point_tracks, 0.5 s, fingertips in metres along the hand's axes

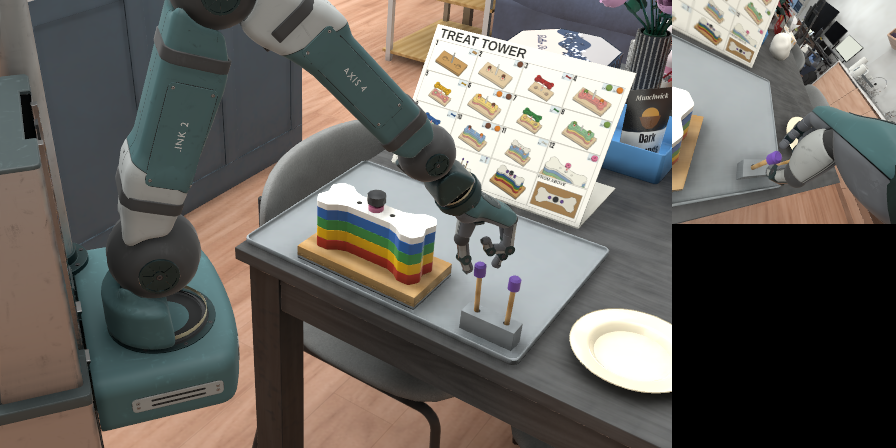R 217 57 1222, -2 84 54, 95 -15 26, 18, tips 15 25 124, 15 71 125, 6 44 74. Base. Camera 834, 2 -84 -54
0: (491.1, 191.6, 1.157)
1: (469.7, 263.4, 1.217)
2: (492.6, 259.4, 1.227)
3 thumb: (0.015, 0.025, 0.124)
4 index: (0.015, 0.071, 0.125)
5 middle: (0.006, 0.044, 0.074)
base: (0.000, 0.000, 0.000)

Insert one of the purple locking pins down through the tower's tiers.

0: (489.8, 195.3, 1.160)
1: (471.6, 266.2, 1.221)
2: (488.4, 263.2, 1.229)
3 thumb: (0.015, 0.032, 0.124)
4 index: (0.015, 0.064, 0.125)
5 middle: (0.006, 0.043, 0.074)
